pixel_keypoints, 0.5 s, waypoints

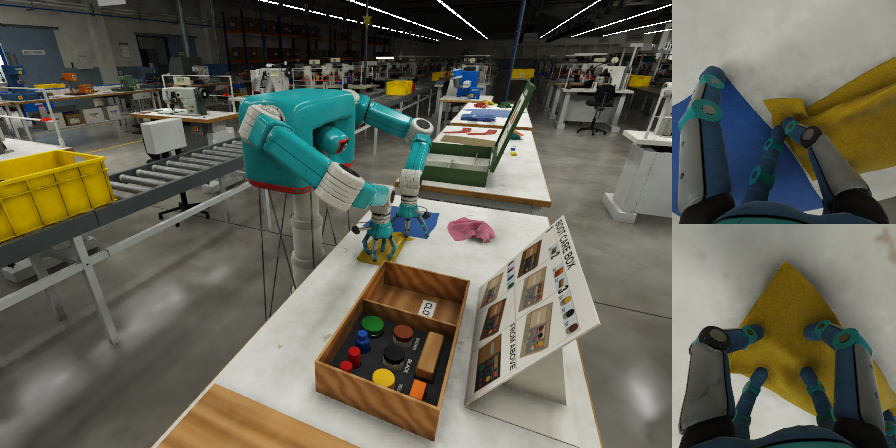R 146 102 1177, 1 90 44, 44 -40 81, 56, tips 0 -35 122, 34 0 123, 0 35 123, -35 0 122. L 266 35 1304, 2 90 43, -19 43 -88, 0, tips 0 7 126, 75 0 122, 0 -5 127, -76 0 122. Base. Camera 616, -1 -90 -43

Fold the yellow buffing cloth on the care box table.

R542498495538550503543539487t500509498i486500497m500487498r512500499 L571469500t500478487i500500500m500527483r500500500 B500500500
